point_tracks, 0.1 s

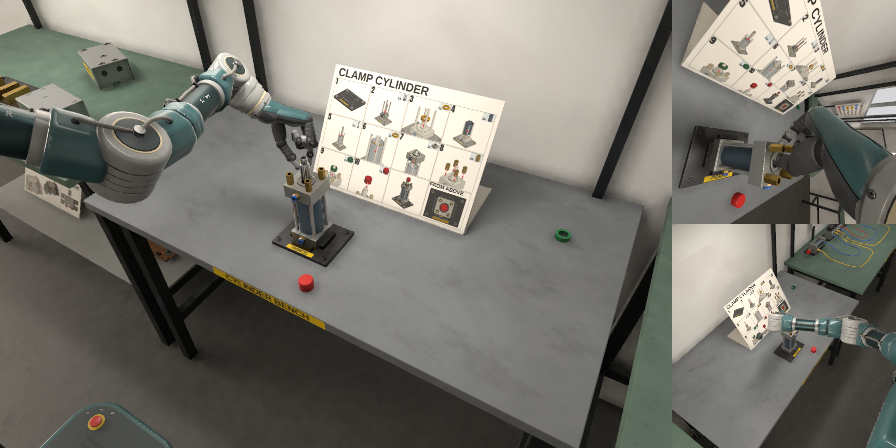R -69 -131 1001, 27 93 25, 89 -34 30, 1, tips 15 35 124, 16 58 125, 6 44 69, -10 40 61, -21 39 56. Base. Camera 771, -6 -74 -67
0: (284.8, 103.1, 0.971)
1: (297.2, 161.7, 0.998)
2: (306.4, 158.6, 1.004)
3: (0.015, 0.035, 0.124)
4: (0.016, 0.058, 0.125)
5: (0.006, 0.044, 0.069)
6: (-0.010, 0.040, 0.061)
7: (-0.021, 0.039, 0.056)
base: (0.000, 0.000, 0.000)

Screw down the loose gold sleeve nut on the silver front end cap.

0: (294.2, 100.9, 0.975)
1: (297.4, 160.4, 1.000)
2: (307.2, 159.1, 1.001)
3: (0.016, 0.047, 0.121)
4: (0.017, 0.049, 0.122)
5: (0.006, 0.044, 0.068)
6: (-0.010, 0.040, 0.059)
7: (-0.020, 0.040, 0.054)
